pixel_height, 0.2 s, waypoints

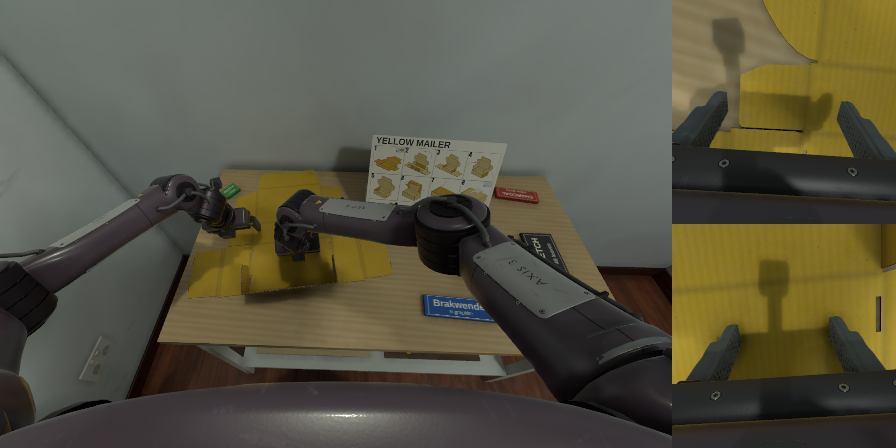R -102 701 405, -4 94 34, 99 0 12, 80. L -284 673 460, 0 94 35, 99 -4 12, 100. Base. Head 0 54. Camera 718, 0 81 58, 100 0 0

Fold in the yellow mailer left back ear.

R301252006500500500501 L240231030500500500500 B500500500 E500500
